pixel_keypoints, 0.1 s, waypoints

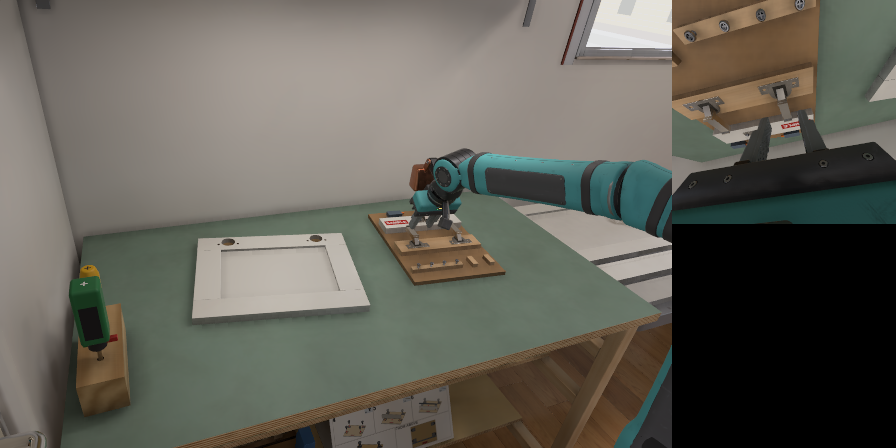R 224 -2 1227, -21 52 83, -96 7 -29, 38. Base. Camera 1512, 8 -86 -50

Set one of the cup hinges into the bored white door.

R598463513592501511572503511
